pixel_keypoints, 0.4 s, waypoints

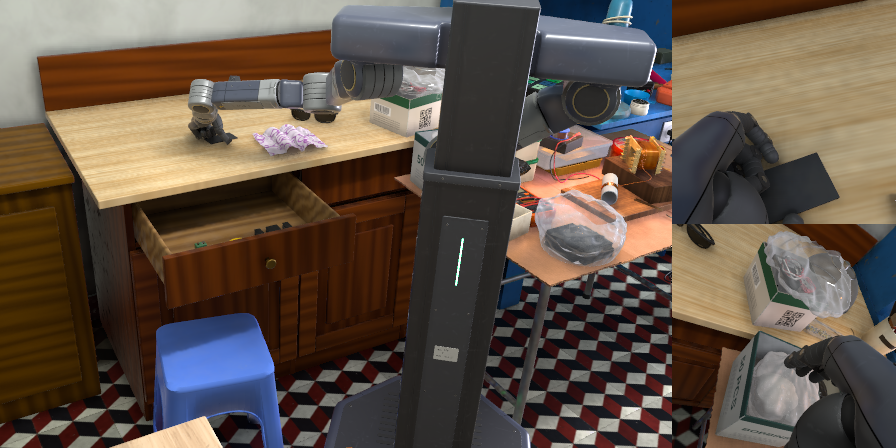R 293 -283 1796, -10 86 50, -13 -51 85, 96, tips 15 -12 123, 21 106 124, 4 106 125, -13 107 122, -28 104 102. L -315 -234 2007, 33 65 69, 61 41 -68, 31, tips 16 -15 107, 16 -79 108, 6 -44 74, -10 -40 66, -21 -39 59. Camera 938, 5 -88 -48

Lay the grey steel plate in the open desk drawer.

R626257500623341500611315500 L365325501388377504383372498t500490498i501511498m500500498r500500498l500500498
